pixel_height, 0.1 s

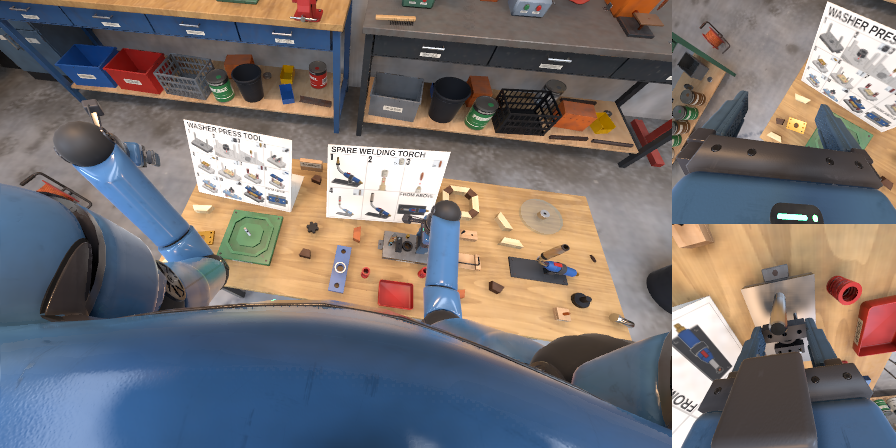R 308 842 333, -1 100 0, -16 0 -99, 58. L -516 496 420, -40 77 50, 92 32 24, 94. Base. Camera 923, 0 90 44, 100 0 0

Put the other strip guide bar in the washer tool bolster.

R419242074500500500490 L131159427 B500500500
